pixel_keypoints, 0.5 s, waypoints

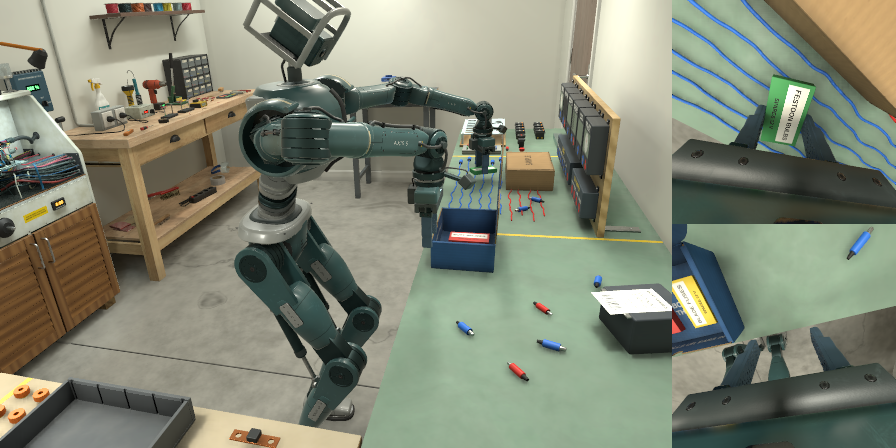R 209 24 1118, 8 92 38, -30 38 -87, 68. L 529 -201 1820, 8 92 39, 14 37 -92, 47. Base. Camera 607, -8 -92 -39

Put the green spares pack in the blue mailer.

R591438500 L635350442636405445632398441 B500500500
